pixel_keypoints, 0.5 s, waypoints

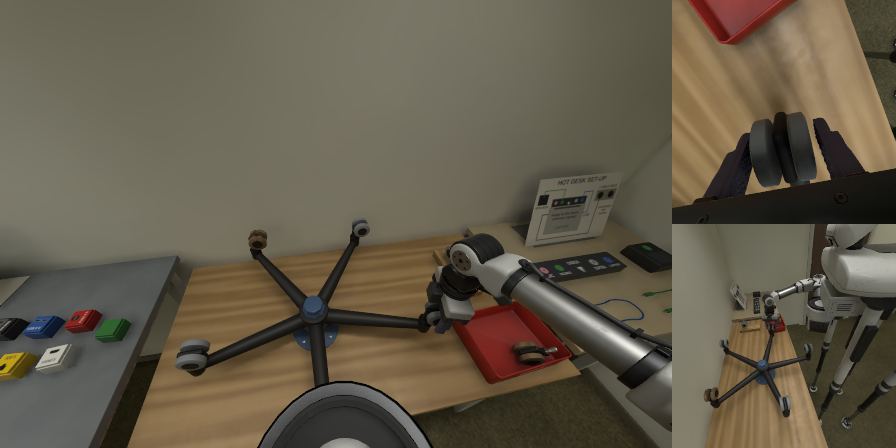R 246 222 544, -1 75 66, -12 66 -74, 58. Base. Camera 1400, 0 -75 -66

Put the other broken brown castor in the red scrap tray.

R623565419598587449609646411 B500500500
